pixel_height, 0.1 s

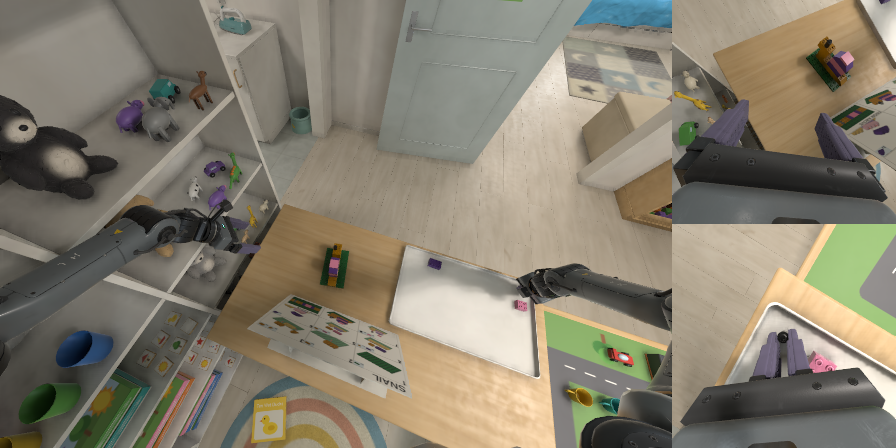R 715 865 203, 35 93 13, 35 0 -94, 14. L -283 657 327, 49 83 27, 53 -4 -85, 94. Base. Camera 891, 0 87 50, 100 0 0

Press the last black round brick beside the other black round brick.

R527288051500498500486 B500500500
